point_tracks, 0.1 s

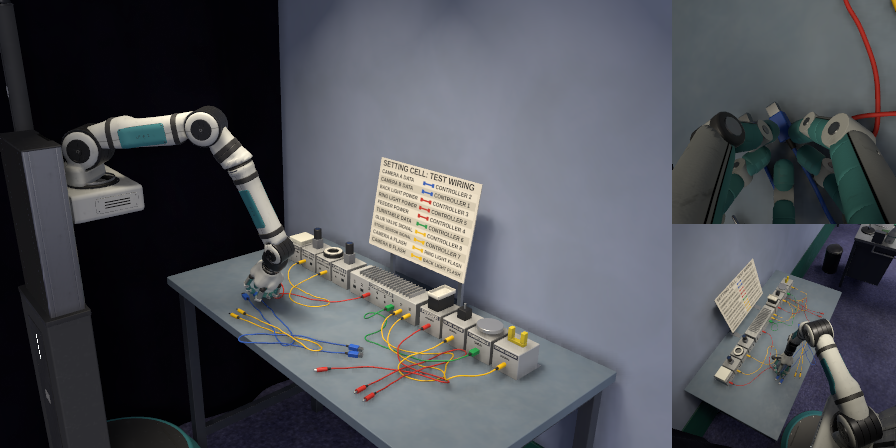R -246 215 2026, -33 56 76, 42 81 -42, 24, tips 0 -20 147, 19 -6 146, 11 16 147, -12 16 147, -19 -6 147. Base. Camera 1748, 0 -94 -34
0: (267.6, 271.1, 1.934)
1: (256.0, 284.0, 2.035)
2: (261.0, 295.6, 2.016)
3: (0.000, -0.020, 0.147)
4: (0.019, -0.006, 0.146)
5: (0.011, 0.016, 0.147)
6: (-0.012, 0.016, 0.147)
7: (-0.019, -0.006, 0.147)
base: (0.000, 0.000, 0.000)

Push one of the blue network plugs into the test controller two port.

0: (266.8, 274.1, 1.945)
1: (255.4, 287.0, 2.046)
2: (260.5, 298.6, 2.027)
3: (0.000, -0.021, 0.147)
4: (0.019, -0.006, 0.147)
5: (0.012, 0.016, 0.147)
